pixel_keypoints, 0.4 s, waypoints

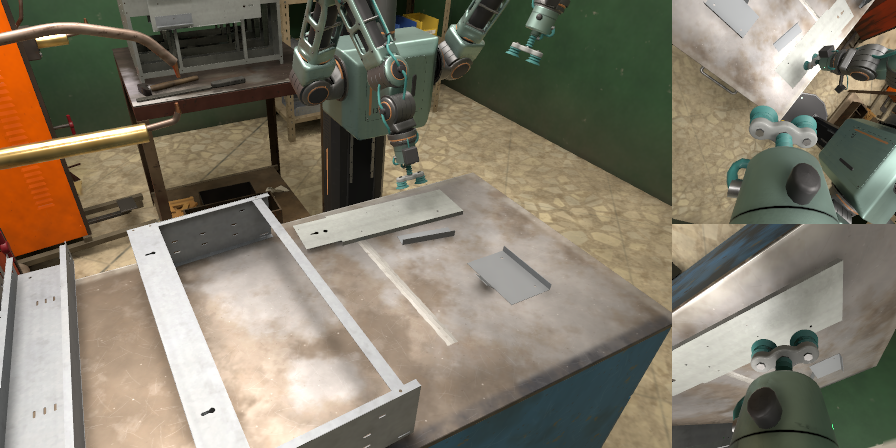R 186 -96 1200, 23 93 30, 96 -27 10, 40. L 405 -358 1062, -33 84 42, -76 -51 40, 40. Camera 1492, 0 -81 -58

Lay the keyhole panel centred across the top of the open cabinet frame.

R578402508572470523580469521 L712168500
